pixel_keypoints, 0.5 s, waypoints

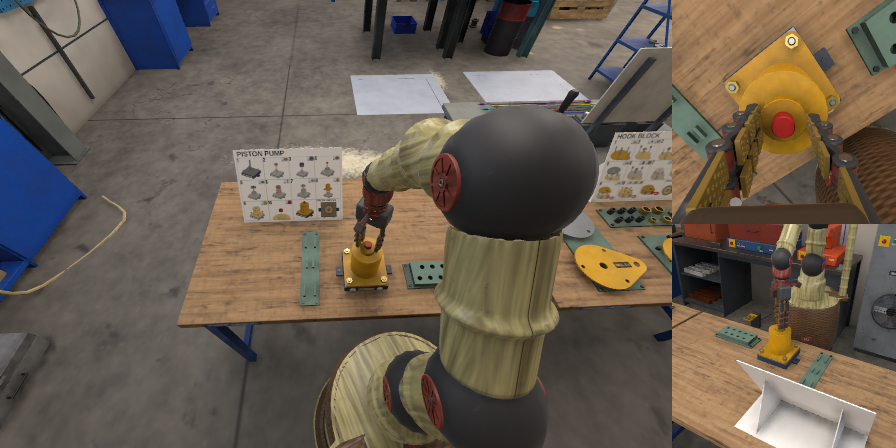R 105 60 843, 0 61 79, 86 41 -32, 46. Base. Camera 1737, 0 -61 -79

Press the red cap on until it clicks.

R537479459519507470548528456 B500500500
